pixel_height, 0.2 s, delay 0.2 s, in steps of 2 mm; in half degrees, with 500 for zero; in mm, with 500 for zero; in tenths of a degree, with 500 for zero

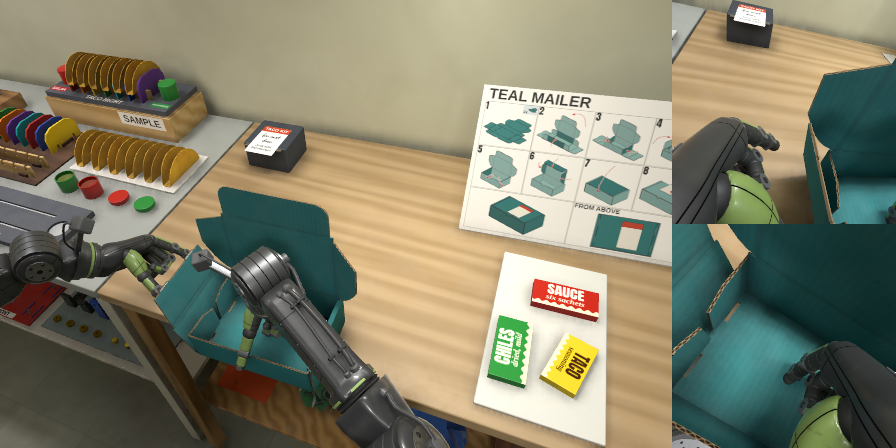R -184 703 443, -32 89 -33, 28 42 86, 65, tips 15 -12 123, 16 92 127, 6 44 74, -10 41 66, -22 39 59. L -334 644 550, 71 68 -20, -16 -13 -98, 71, tips 19 11 124, 15 -105 124, 6 -44 75, -10 -40 66, -22 -39 59. Base. Camera 1580, -5 69 72, 100 7 0

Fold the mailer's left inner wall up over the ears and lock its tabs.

R257346434496500501505t500500501i500511497m500500500r500500499l500500500 L196286463481513483501t498501499m500500500r499500501l500500500 B500500500
